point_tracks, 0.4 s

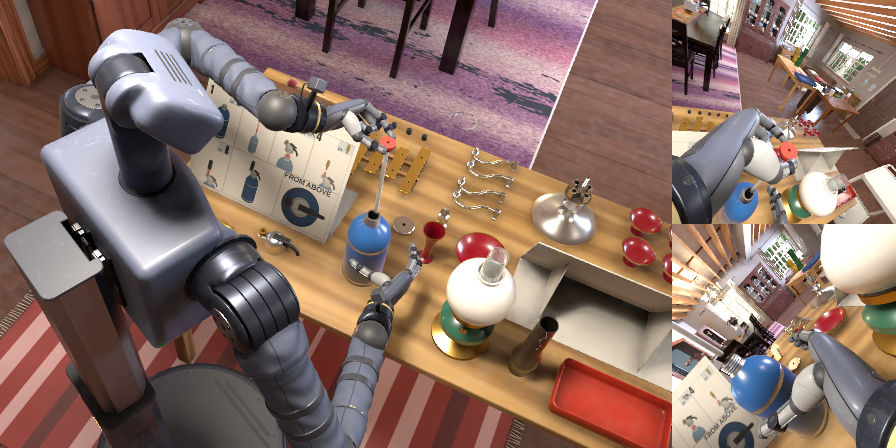R 104 67 1496, -33 -69 64, 94 -21 26, 96, tips 15 -26 115, 21 119 116, 4 119 118, -13 120 113, -28 114 95. L 96 -161 1284, 77 63 15, -45 69 -57, 17, tips 15 -24 124, 15 -66 125, 7 -45 63, -10 -43 56, -22 -42 51. Base. Camera 1392, 8 -59 -81
0: (402.4, 293.0, 1.419)
1: (357.3, 258.3, 1.481)
2: (404.9, 247.0, 1.511)
3: (0.015, -0.026, 0.115)
4: (0.021, 0.119, 0.116)
5: (0.004, 0.119, 0.118)
6: (-0.013, 0.120, 0.113)
7: (-0.028, 0.114, 0.095)
10: (337.1, 98.9, 1.266)
11: (380.7, 145.4, 1.273)
12: (388.4, 133.7, 1.294)
13: (0.015, -0.024, 0.124)
14: (0.015, -0.066, 0.125)
15: (0.007, -0.045, 0.063)
16: (-0.010, -0.043, 0.056)
17: (-0.022, -0.042, 0.051)
base: (0.000, 0.000, 0.000)

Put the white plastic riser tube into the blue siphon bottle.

0: (399.5, 289.2, 1.426)
1: (354.8, 254.9, 1.488)
2: (402.2, 243.7, 1.518)
3: (0.015, -0.021, 0.118)
4: (0.021, 0.113, 0.120)
5: (0.004, 0.113, 0.122)
6: (-0.013, 0.114, 0.117)
7: (-0.028, 0.111, 0.097)
10: (334.9, 105.2, 1.284)
11: (379.6, 148.5, 1.296)
12: (384.0, 141.7, 1.308)
13: (0.016, -0.034, 0.122)
14: (0.016, -0.057, 0.123)
16: (-0.011, -0.043, 0.056)
